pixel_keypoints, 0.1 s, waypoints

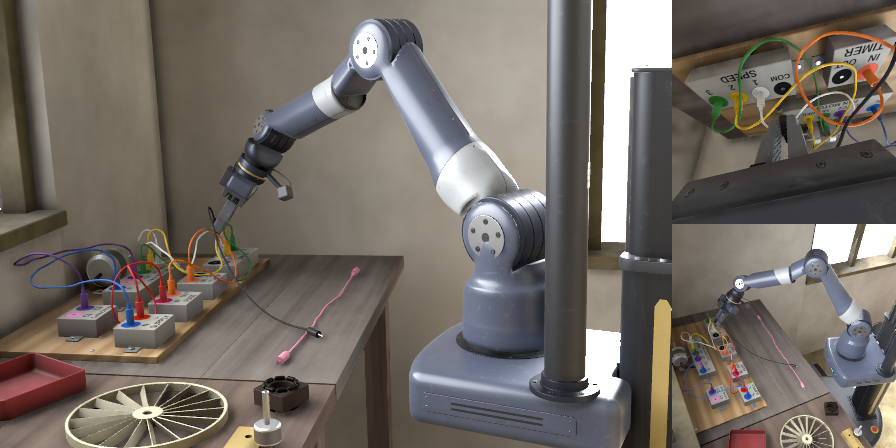R -232 2 1705, -52 81 29, -13 26 -96, 11. Base. Camera 458, -4 -98 -20

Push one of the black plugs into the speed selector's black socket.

R415455503384524500381527506 B501500501
